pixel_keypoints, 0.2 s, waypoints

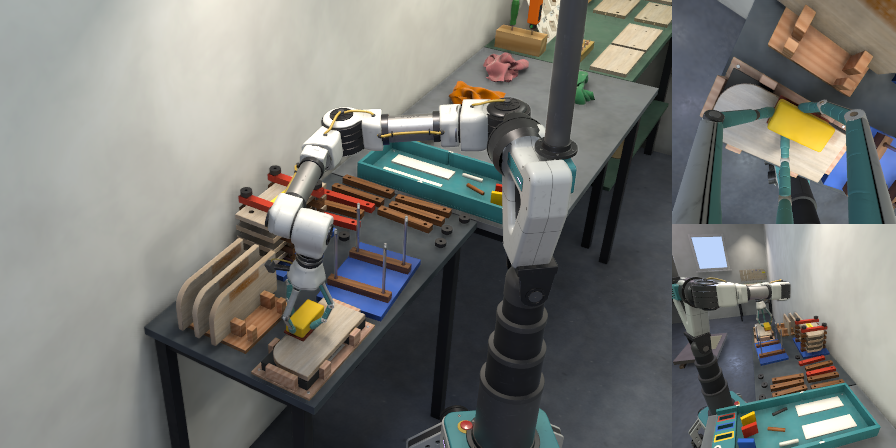R -87 232 2046, -14 76 64, 53 -49 69, 43, tips 0 -22 197, 28 15 198, -26 17 198. Base. Camera 1437, 0 -82 -57

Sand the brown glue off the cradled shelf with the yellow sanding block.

R480578518467641520478624515t500521494i439483471m556478473 B500500500
